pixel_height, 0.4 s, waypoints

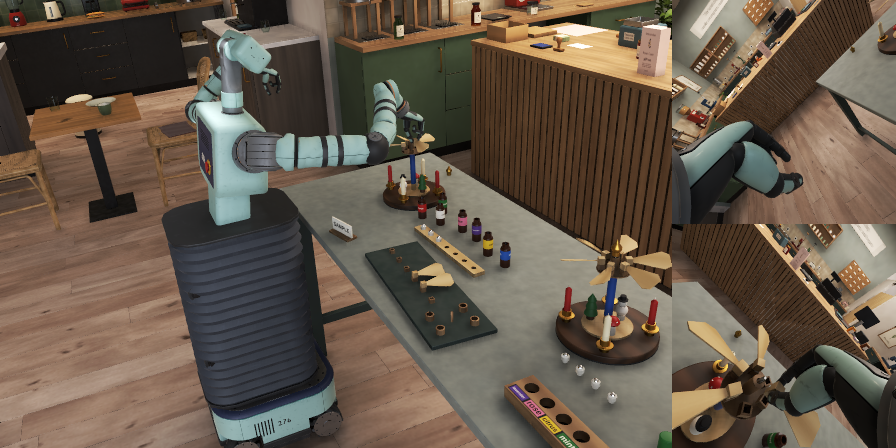R 198 705 1963, 0 100 0, 95 0 31, 1, tips 14 30 104, 13 51 105, 6 38 52. L -309 615 2416, 0 100 0, -90 0 -44, 10, tips 13 -23 104, 13 -56 105, 5 -36 63. Base. Camera 928, -4 45 89, 100 10 0

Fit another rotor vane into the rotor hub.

R413140220494503496499t501512496i502489496m500500500 L272091313500500500499t500500500i500500500m500500500 B500500500
